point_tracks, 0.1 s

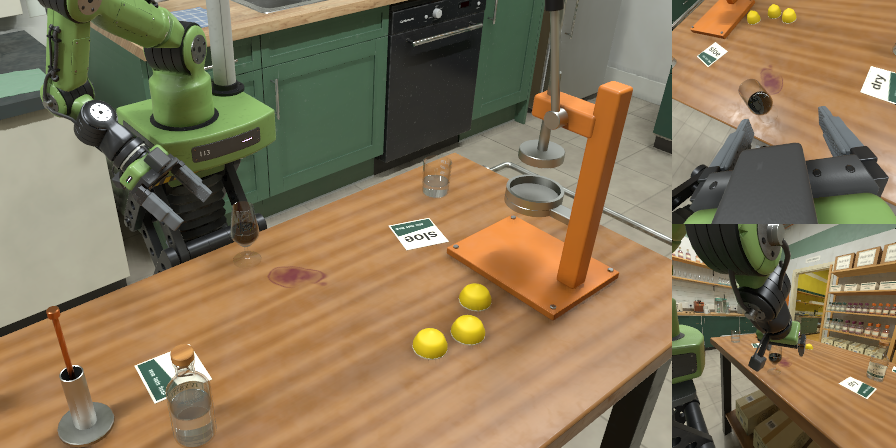R -270 -31 1261, 73 67 12, -35 52 -78, 94. Camera 1663, 0 -84 -55
0: (138.4, 161.4, 1.247)
1: (203.7, 191.1, 1.306)
2: (171.7, 222.0, 1.216)

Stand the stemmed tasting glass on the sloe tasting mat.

0: (141.8, 172.8, 1.293)
1: (207.0, 195.9, 1.351)
2: (179.8, 226.8, 1.260)
